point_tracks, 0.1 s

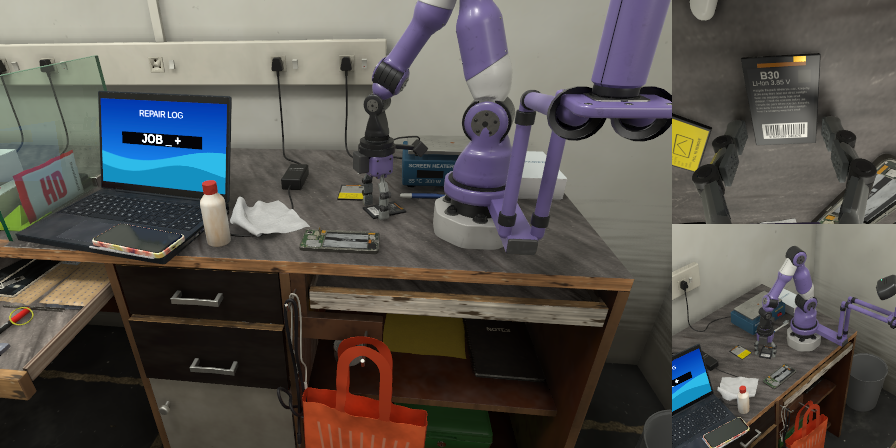R 80 -33 875, 3 88 47, 36 43 -83, 61. Camera 394, -2 -88 -47
0: (375.9, 149.3, 0.819)
1: (366.3, 199.0, 0.909)
2: (383.9, 214.9, 0.842)

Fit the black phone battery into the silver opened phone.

0: (375.8, 149.3, 0.819)
1: (367.7, 200.3, 0.903)
2: (382.2, 213.4, 0.848)
